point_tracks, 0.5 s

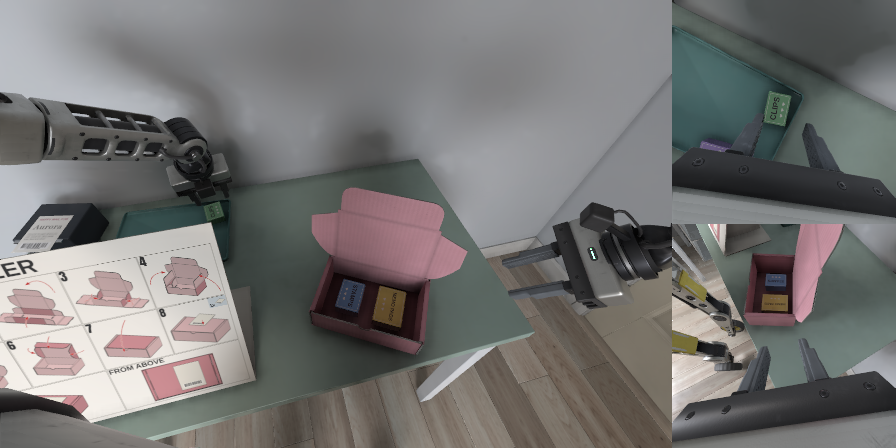R 283 85 471, -61 35 71, 8 -86 50, 40. L -294 -66 709, -15 37 92, 90 -33 28, 54. Base. Head 12 50. Camera 590, 0 -64 -77
0: (611.2, 255.9, 0.386)
1: (519.0, 295.7, 0.456)
2: (510.6, 259.2, 0.486)
10: (196.5, 167.7, 0.599)
11: (226.4, 190.5, 0.719)
12: (194.4, 200.0, 0.698)
base: (0.000, 0.000, 0.000)
head: (0.209, 0.873)

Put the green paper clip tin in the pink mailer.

0: (611.2, 255.8, 0.386)
1: (519.0, 295.7, 0.456)
2: (510.6, 259.1, 0.486)
10: (189.7, 166.4, 0.611)
11: (220.3, 188.7, 0.732)
12: (188.7, 197.9, 0.712)
head: (0.211, 0.872)
